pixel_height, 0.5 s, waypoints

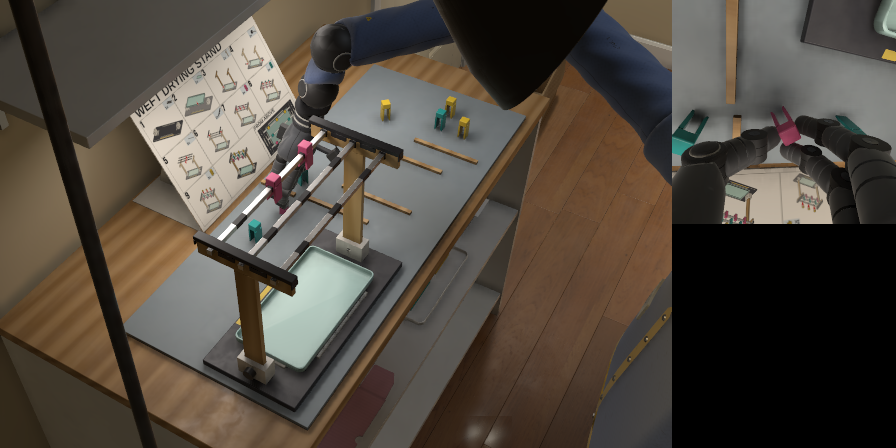R -108 1253 1327, -29 95 -10, -38 -21 -90, 6, tips 0 -15 176, 15 20 178, -15 6 176. Base. Camera 1318, 0 71 70, 100 0 0

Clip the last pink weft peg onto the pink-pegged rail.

R277164168497482502494t500506498i500492498m500499500 B500500500
